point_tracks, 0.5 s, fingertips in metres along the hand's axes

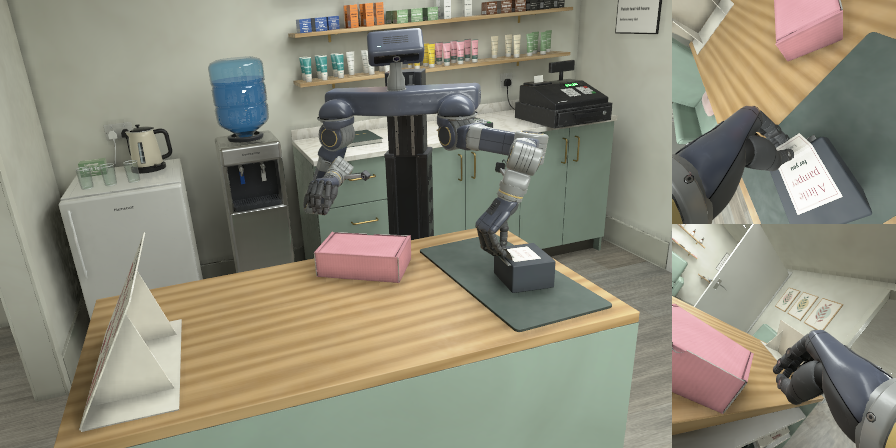R -37 -41 1698, -17 91 -37, -28 -41 -87, 0, tips 13 37 120, 23 48 125, 4 50 125, -13 51 122, -28 53 109. L 409 63 1402, 36 86 36, 93 -38 -1, 0, tips 15 -38 125, 21 -50 125, 4 -52 124, -13 -47 122, -28 -51 109. Base. Camera 1555, -8 -93 -35
0: (329.6, 174.6, 1.742)
1: (323.8, 210.8, 1.707)
2: (321.8, 208.0, 1.689)
3 thumb: (0.013, 0.037, 0.120)
4 index: (0.023, 0.048, 0.125)
5 middle: (0.004, 0.050, 0.125)
6 ring: (-0.013, 0.051, 0.122)
7 little: (-0.028, 0.053, 0.109)
10: (485.6, 206.4, 1.359)
11: (501.8, 246.6, 1.402)
12: (494.3, 249.6, 1.402)
13 thumb: (0.015, -0.038, 0.125)
14 index: (0.021, -0.050, 0.125)
15 middle: (0.004, -0.052, 0.124)
16 ring: (-0.013, -0.047, 0.122)
17 little: (-0.028, -0.051, 0.109)
base: (0.000, 0.000, 0.000)

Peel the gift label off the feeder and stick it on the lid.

0: (329.5, 174.7, 1.742)
1: (323.8, 210.9, 1.706)
2: (321.8, 208.1, 1.689)
3 thumb: (0.019, 0.067, 0.106)
4 index: (0.020, 0.031, 0.116)
5 middle: (0.004, 0.041, 0.120)
6 ring: (-0.012, 0.051, 0.121)
10: (492.0, 195.5, 1.350)
11: (507.8, 236.4, 1.394)
12: (500.4, 239.4, 1.394)
13 thumb: (0.017, -0.059, 0.117)
14 index: (0.020, -0.041, 0.122)
15 middle: (0.004, -0.050, 0.123)
17 little: (-0.027, -0.049, 0.109)
